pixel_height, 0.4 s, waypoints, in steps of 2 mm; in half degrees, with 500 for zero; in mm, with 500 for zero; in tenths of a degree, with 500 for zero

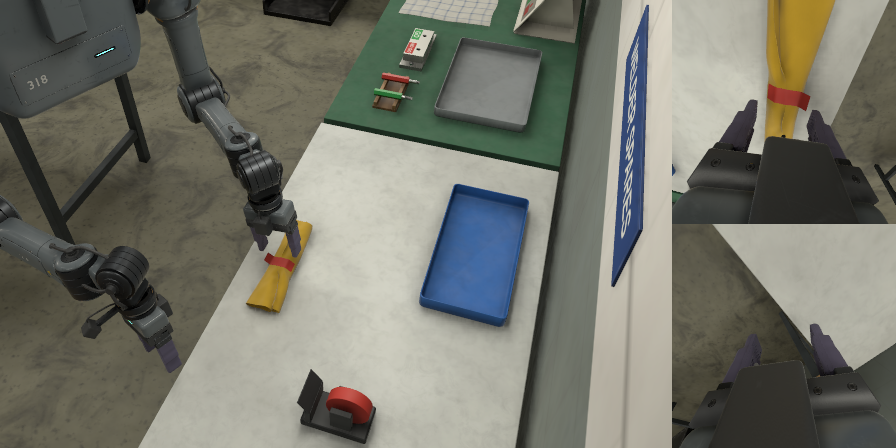R -333 1060 656, 14 98 -15, 69 -21 -70, 67. L -129 1063 923, 13 99 -5, -93 14 35, 69. Base. Camera 1976, 0 73 68, 100 1 0

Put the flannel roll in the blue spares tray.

R161352458500500500500 L284234456501491500500 B500500460
